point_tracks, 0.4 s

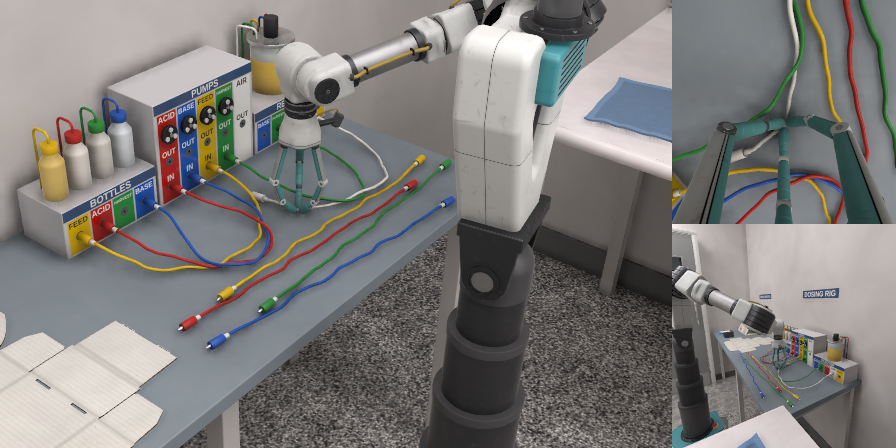R -73 -35 1862, -4 83 56, 2 56 -83, 4, tips 0 -6 200, 8 5 200, -9 5 200. Base. Camera 1795, 3 -83 -55
0: (298.6, 151.1, 1.795)
1: (297.6, 201.6, 1.872)
2: (297.3, 208.4, 1.852)
3: (0.000, -0.006, 0.200)
4: (0.008, 0.005, 0.200)
5: (-0.009, 0.005, 0.200)
base: (0.000, 0.000, 0.000)

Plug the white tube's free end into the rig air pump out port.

0: (320.0, 154.0, 1.793)
1: (318.2, 205.0, 1.869)
2: (319.0, 211.2, 1.850)
3: (0.000, 0.005, 0.195)
4: (-0.006, -0.003, 0.194)
5: (0.006, -0.003, 0.194)
